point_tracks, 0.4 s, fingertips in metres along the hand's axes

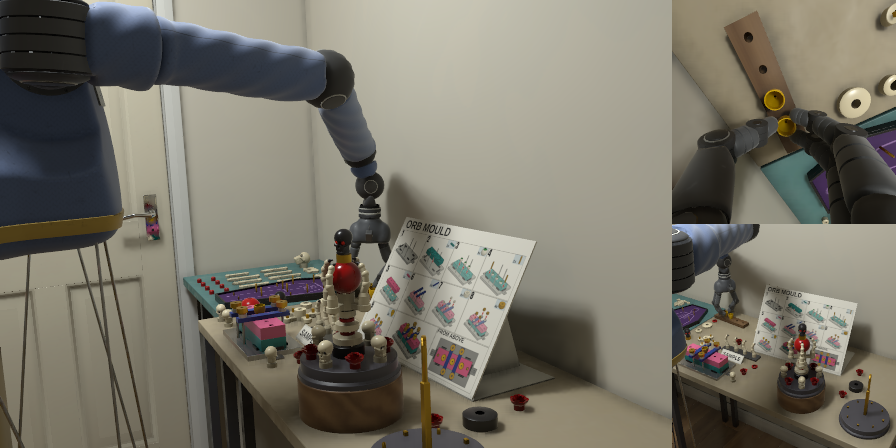R 91 158 1930, 1 99 15, -99 -1 13, 14, tips 0 -19 176, 15 16 177, -15 19 178. Base. Camera 505, -5 -99 -15
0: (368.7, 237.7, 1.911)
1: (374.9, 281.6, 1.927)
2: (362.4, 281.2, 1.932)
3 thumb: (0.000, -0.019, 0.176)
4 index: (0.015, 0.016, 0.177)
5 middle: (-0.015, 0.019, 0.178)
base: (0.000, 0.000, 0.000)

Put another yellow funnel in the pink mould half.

0: (365.6, 225.9, 1.895)
1: (369.3, 270.2, 1.913)
2: (361.8, 270.0, 1.915)
3 thumb: (0.000, -0.014, 0.174)
4 index: (0.015, 0.013, 0.176)
5 middle: (-0.015, 0.013, 0.176)
